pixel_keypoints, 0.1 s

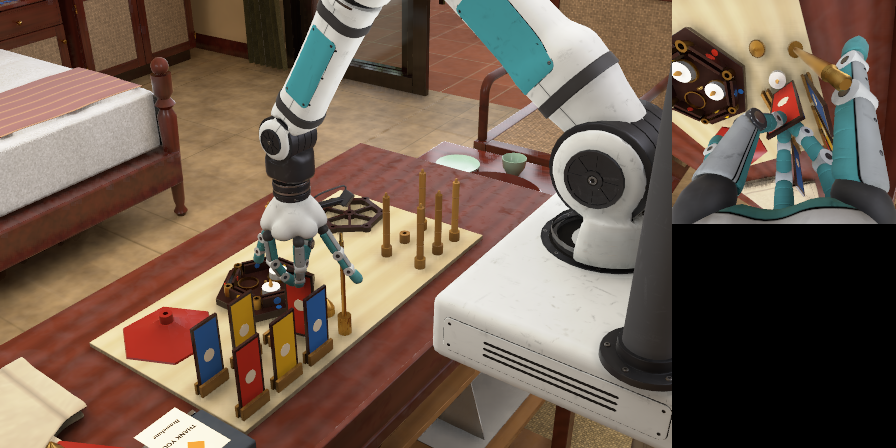R -64 86 1361, 4 88 47, -42 44 -79, 2, tips 0 -8 146, 95 -30 143, 6 8 148, -6 8 147, -90 -29 145. Base. Camera 875, -4 -87 -49

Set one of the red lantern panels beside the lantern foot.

R457476498463568496458575499t500508496i505499496m493493495r507493494l501500500 B500500500
